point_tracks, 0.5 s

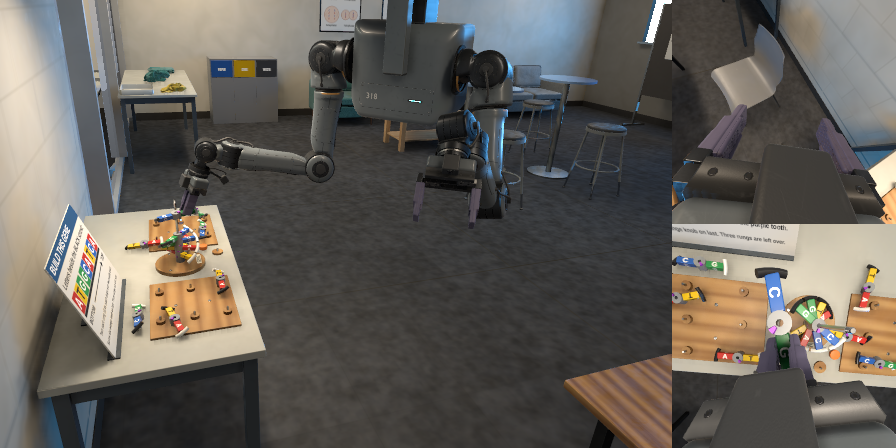R -486 -46 1616, -38 89 24, -57 -43 70, 17. L 207 -14 957, -22 89 -41, -97 -13 22, 94. Base. Camera 854, 4 -91 -40
0: (196.4, 174.9, 1.586)
1: (187.1, 211.3, 1.603)
2: (183.0, 206.6, 1.628)
10: (450.5, 163.4, 1.007)
11: (413.2, 211.9, 0.970)
12: (473.4, 219.7, 0.945)
base: (0.000, 0.000, 0.000)

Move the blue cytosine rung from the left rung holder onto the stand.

0: (192.1, 153.1, 1.644)
1: (183.0, 188.1, 1.660)
2: (181.0, 186.3, 1.675)
10: (450.3, 163.4, 1.006)
11: (413.1, 211.9, 0.970)
12: (473.3, 219.6, 0.945)
